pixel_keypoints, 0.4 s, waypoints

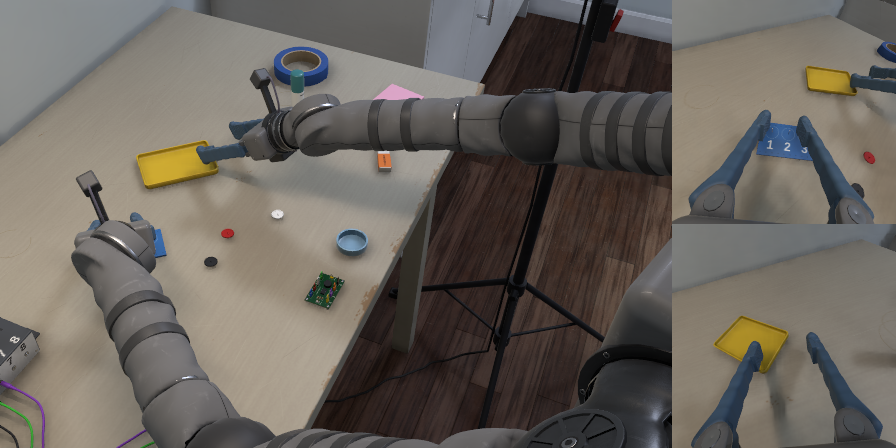R -200 -144 1323, -70 2 71, 57 -57 59, 70. L -335 7 1151, -26 -16 95, 95 -20 23, 42. Camera 865, 2 -71 -70

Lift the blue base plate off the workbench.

R431373505371404505404366505 L281526500
